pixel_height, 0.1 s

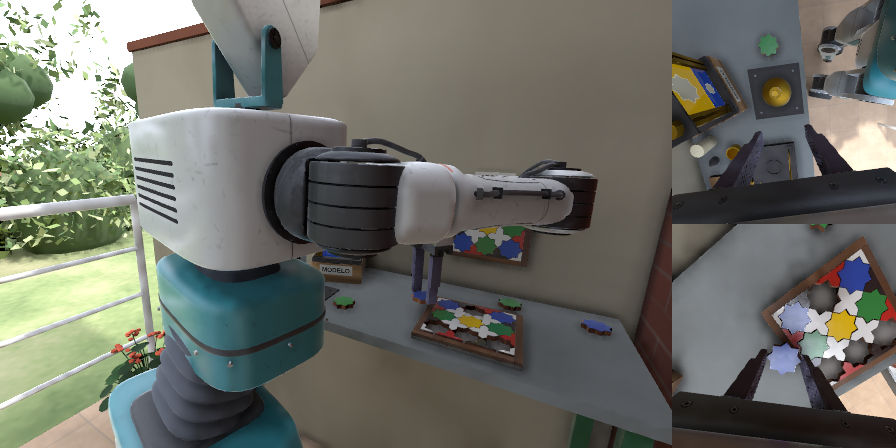R 221 334 731, 0 100 1, 28 1 -96, 57. L -149 200 851, 0 100 0, -48 0 -88, 70. Base. Camera 390, 0 22 98, 100 -2 0

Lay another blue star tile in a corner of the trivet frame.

R430300056499501500490 L279225190500500500500 B500500500
